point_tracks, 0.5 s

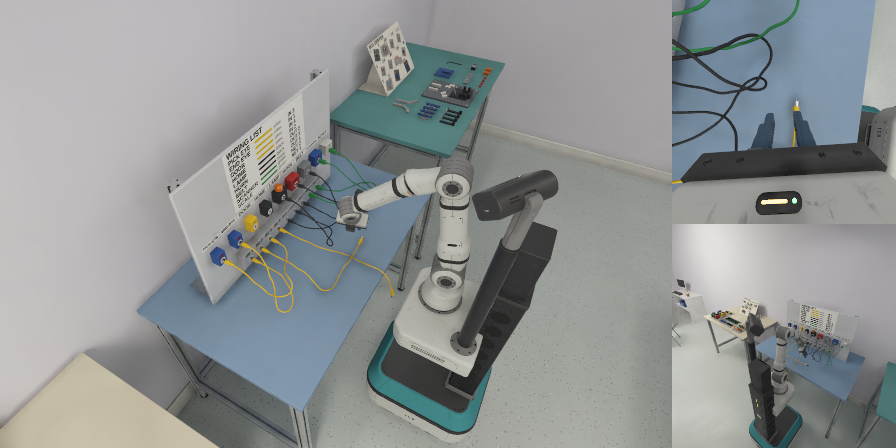R 73 9 1578, 12 28 95, 96 19 -18, 27. Base. Camera 1254, 0 -69 -72
0: (351.0, 216.2, 1.463)
1: (347.8, 224.1, 1.582)
2: (359.5, 226.4, 1.573)
base: (0.000, 0.000, 0.000)

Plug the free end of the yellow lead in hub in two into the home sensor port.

0: (356.5, 223.3, 1.508)
1: (354.9, 230.4, 1.627)
2: (365.9, 233.6, 1.614)
